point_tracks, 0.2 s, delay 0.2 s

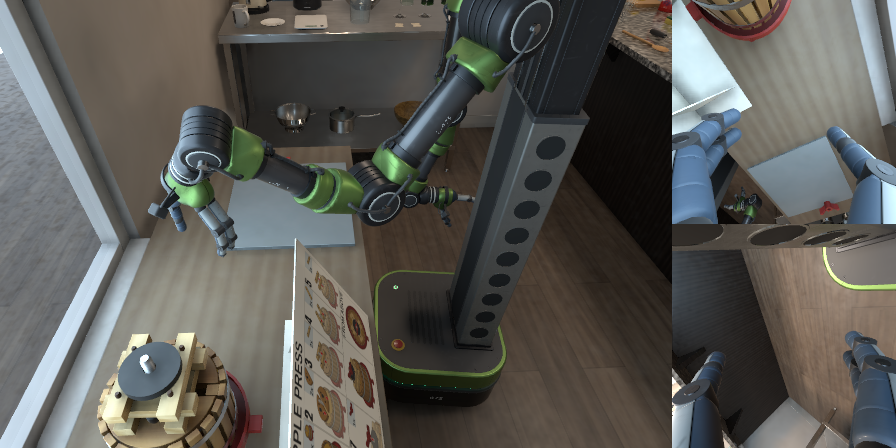R 475 -44 1572, 76 43 49, -65 48 59, 126, tips 0 -75 146, 12 74 147, -12 74 147. L -249 21 793, 1 75 66, -86 -33 39, 95, tips 0 57 145, 12 -55 147, -12 -55 147. Base. Camera 1604, 0 -75 -67
0: (442.0, 196.5, 1.513)
1: (479.3, 201.1, 1.529)
2: (446.9, 220.8, 1.615)
3: (0.000, -0.075, 0.146)
4: (0.012, 0.074, 0.147)
5: (-0.012, 0.074, 0.147)
10: (186.8, 182.0, 0.714)
11: (180.1, 223.9, 0.815)
12: (225.3, 244.9, 0.771)
13: (0.000, 0.057, 0.145)
14: (0.012, -0.055, 0.147)
15: (-0.012, -0.055, 0.147)
base: (0.000, 0.000, 0.000)

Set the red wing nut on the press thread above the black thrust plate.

0: (442.0, 196.5, 1.514)
1: (479.3, 201.1, 1.529)
2: (446.9, 220.8, 1.615)
10: (216.0, 158.8, 0.846)
11: (211.3, 194.1, 0.956)
12: (242.4, 217.1, 0.896)
13: (0.000, 0.058, 0.145)
